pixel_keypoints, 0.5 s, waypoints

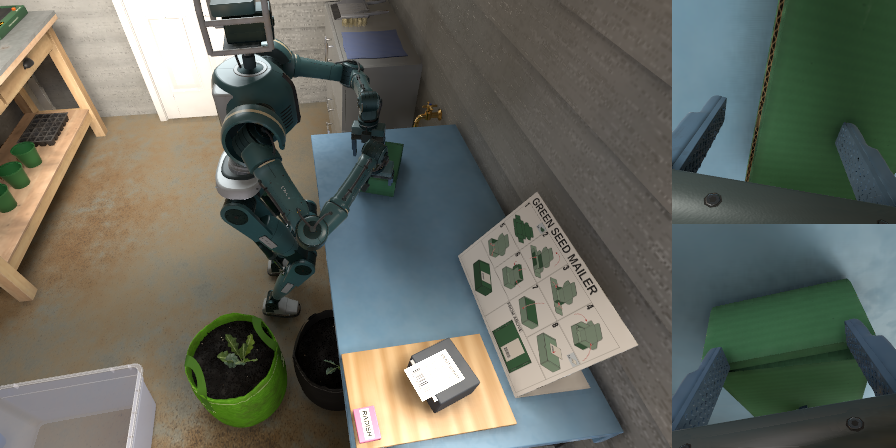R 134 -150 1313, 11 28 96, -97 -17 16, 90. L 116 -253 1391, 5 67 74, 97 15 -20, 85. Base. Camera 975, 0 -65 -76

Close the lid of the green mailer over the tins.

R538414508555440506520432507 L533356507543401509518396505 B500500500
